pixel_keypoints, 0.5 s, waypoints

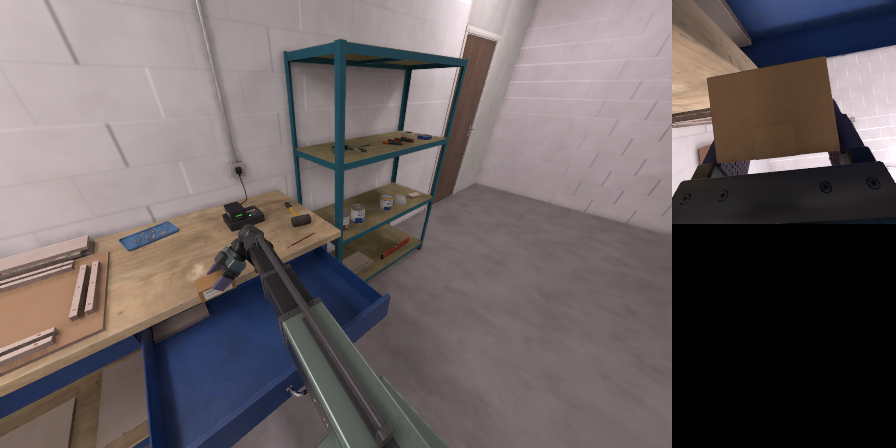R -400 187 751, -60 80 -8, 63 41 -67, 66. Base. Camera 1526, 0 -85 -52

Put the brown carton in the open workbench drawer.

R412579582389609577396629591 B500500500
